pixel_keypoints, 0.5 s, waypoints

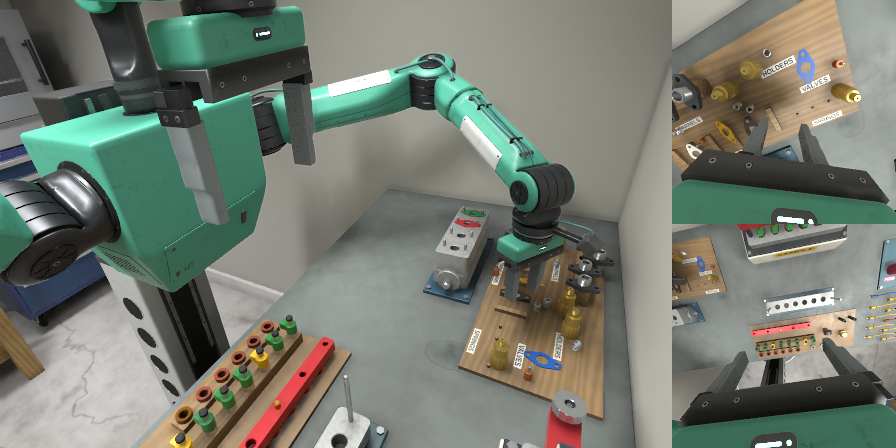R -61 -41 320, 9 86 50, -49 47 -73, 110. L 350 123 710, 10 87 49, -91 28 -31, 45. Base. Camera 592, -9 -86 -50

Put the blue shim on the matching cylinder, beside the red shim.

R394187498469389499371478498 L720593418697688415715658437 B500500500
